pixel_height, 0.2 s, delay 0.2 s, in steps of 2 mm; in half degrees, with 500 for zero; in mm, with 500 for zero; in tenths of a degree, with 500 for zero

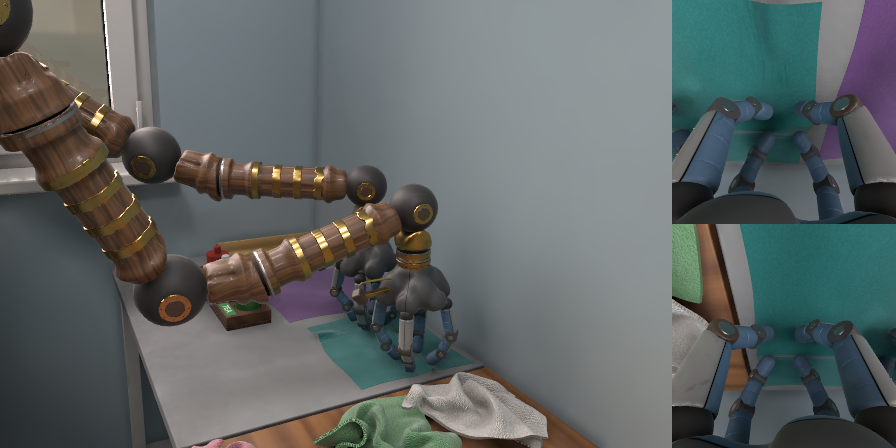R 161 540 951, 8 100 3, 32 -5 95, 45, tips 0 -32 179, 31 1 179, 0 32 179, -32 0 179. L 87 541 1106, 7 100 5, -95 5 31, 45, tips 0 32 179, 31 -3 179, 0 -32 179, -32 0 179. Base. Camera 1341, 1 30 96, 100 -3 0

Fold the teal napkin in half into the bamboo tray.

R414353400496499510499t500500501i501499500m500501500r501500500 L371314399496500509499t500499500i502503500m500500500r500500500 B500500500
